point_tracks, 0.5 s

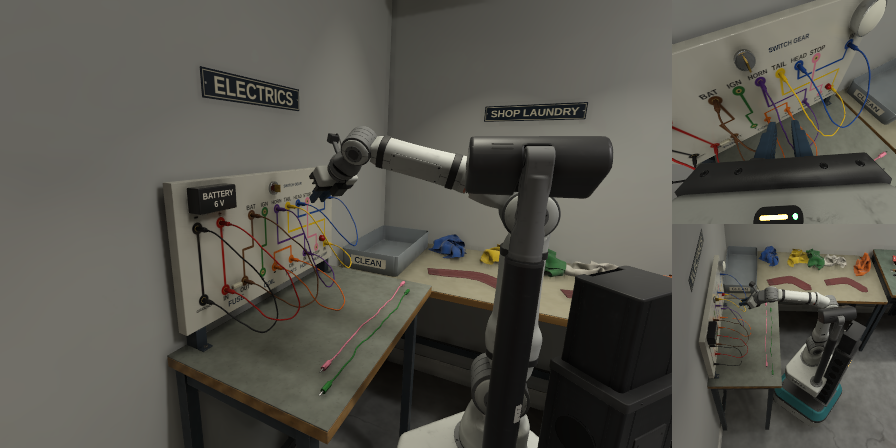R -49 -73 938, -46 46 76, 81 -12 57, 20. Base. Camera 492, 0 -97 -23
0: (337.5, 171.4, 0.847)
1: (310.9, 197.1, 0.926)
2: (323.3, 195.9, 0.949)
base: (0.000, 0.000, 0.000)

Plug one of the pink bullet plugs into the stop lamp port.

0: (366.2, 191.5, 0.897)
1: (346.8, 212.9, 0.995)
2: (359.7, 212.2, 1.007)
